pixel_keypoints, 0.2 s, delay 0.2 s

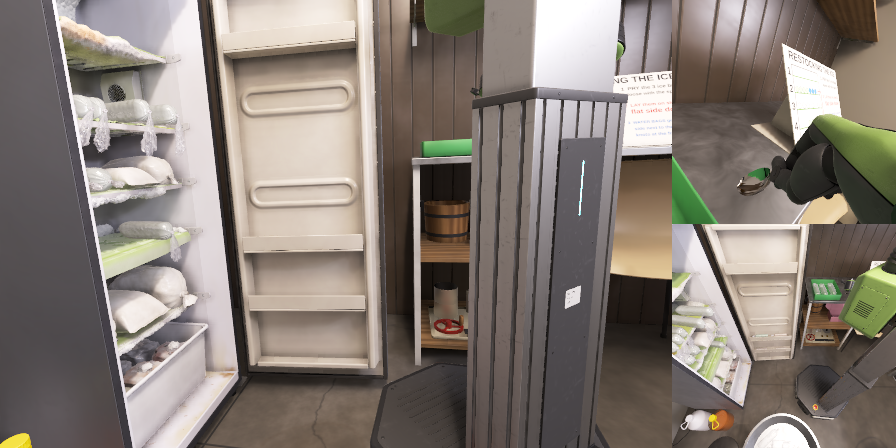R 626 -335 1261, 25 79 56, 90 -40 15, 0, tips 31 59 109, 18 45 120, 4 34 79, -11 38 60. Base. Camera 882, -5 -98 -19

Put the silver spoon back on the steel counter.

R678322537668366551674365547t492496503i500496498m500500497r501500500 B500500500
